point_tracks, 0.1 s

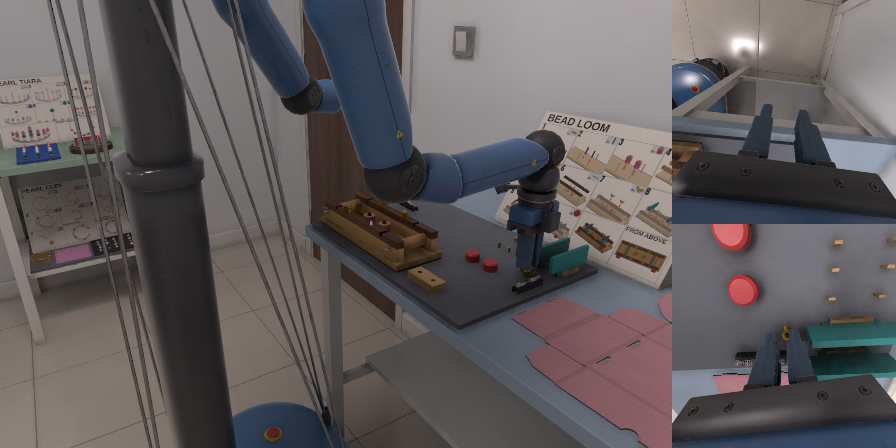R 378 73 1010, 2 92 39, 79 -25 56, 14. L 136 -211 1505, 3 92 39, 89 -20 41, 29. Base. Camera 515, -2 -92 -39
0: (534.0, 203.2, 0.964)
1: (521.2, 262.7, 1.001)
2: (531.4, 257.6, 1.020)
10: (381.7, 110.3, 1.458)
11: (388.4, 150.2, 1.515)
12: (374.1, 152.5, 1.495)
base: (0.000, 0.000, 0.000)

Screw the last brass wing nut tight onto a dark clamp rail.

0: (533.5, 207.1, 0.968)
1: (520.8, 266.2, 1.005)
2: (531.0, 261.1, 1.024)
10: (381.8, 110.3, 1.458)
11: (388.4, 150.2, 1.515)
12: (374.2, 152.5, 1.495)
